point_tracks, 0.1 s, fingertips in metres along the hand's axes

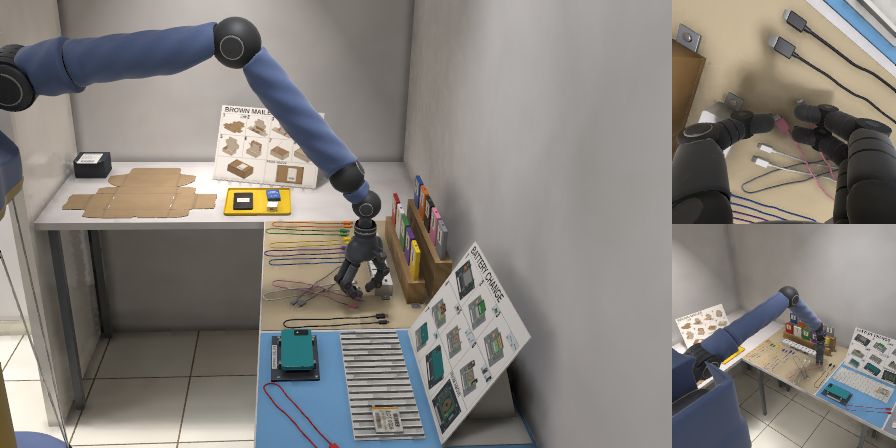R 73 188 1937, -3 91 42, -84 20 -50, 20, tips 0 -22 158, 15 21 160, -15 20 160. Base. Camera 1012, 3 -91 -42
0: (363.2, 252.5, 1.886)
1: (367.3, 289.4, 1.947)
2: (355.3, 293.1, 1.927)
3 thumb: (0.000, -0.022, 0.158)
4 index: (0.015, 0.021, 0.160)
5 middle: (-0.015, 0.020, 0.160)
base: (0.000, 0.000, 0.000)

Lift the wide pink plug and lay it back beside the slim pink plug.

0: (366.3, 252.6, 1.890)
1: (368.0, 288.1, 1.957)
2: (360.3, 294.2, 1.926)
